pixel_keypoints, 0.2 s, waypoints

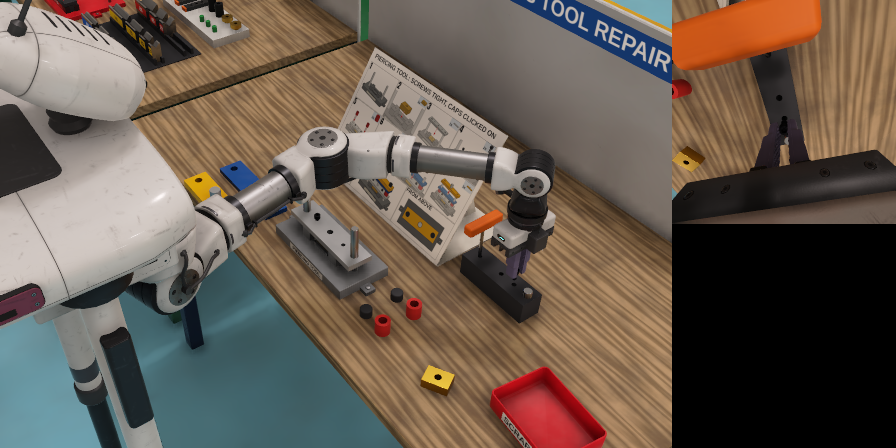R 338 83 1488, 1 75 66, 82 -38 42, 12. Base. Camera 1140, -1 -75 -66

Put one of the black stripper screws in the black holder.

R687497503674572505682565502
